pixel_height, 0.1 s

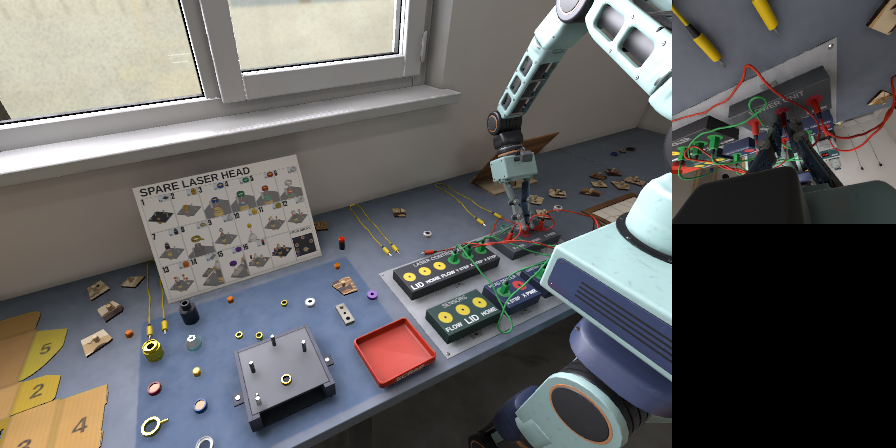R 490 529 742, 15 80 -58, 97 -1 24, 10. Base. Camera 587, -2 57 82, 100 4 0

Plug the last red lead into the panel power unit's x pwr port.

R522225046501500500490 B500500500
